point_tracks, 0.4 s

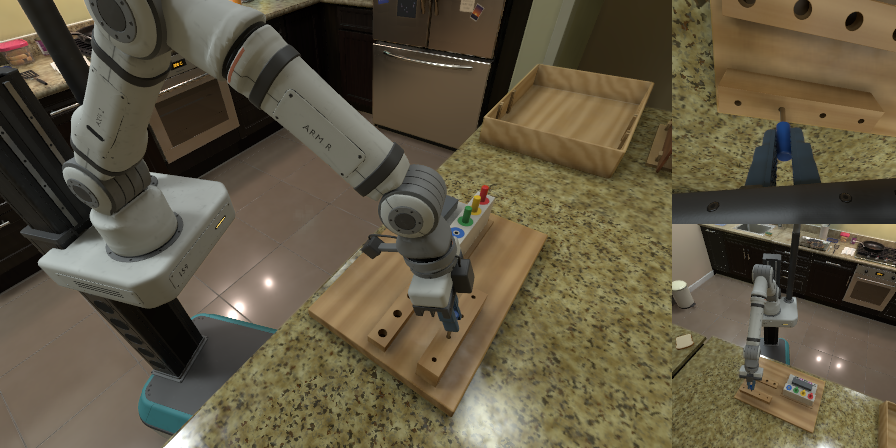R 178 144 536, 38 77 51, 39 -64 66, 12. Camera 601, -7 -72 -69
0: (432.2, 261.5, 0.475)
1: (449.2, 326.0, 0.526)
2: (452.8, 309.0, 0.547)

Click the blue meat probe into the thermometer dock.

0: (436.7, 234.4, 0.442)
1: (454.9, 302.1, 0.498)
2: (457.0, 291.1, 0.511)
